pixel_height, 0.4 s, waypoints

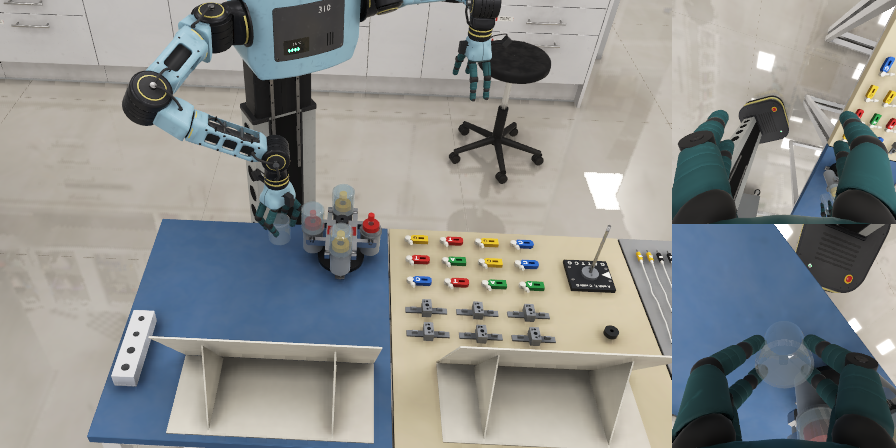R -121 1141 1219, 0 100 0, 71 0 70, 39, tips 19 -27 130, 19 28 131, -19 27 131, -19 -26 130. L 381 920 1551, 0 100 0, 21 0 -98, 112, tips 19 66 131, 19 -66 131, -19 -66 131, -19 66 131. Base. Camera 1226, 1 68 73, 100 -2 0

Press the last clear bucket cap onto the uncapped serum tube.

R282188202500527500485t499522493i500465485m500466485r500534486 L469081305 B500500500
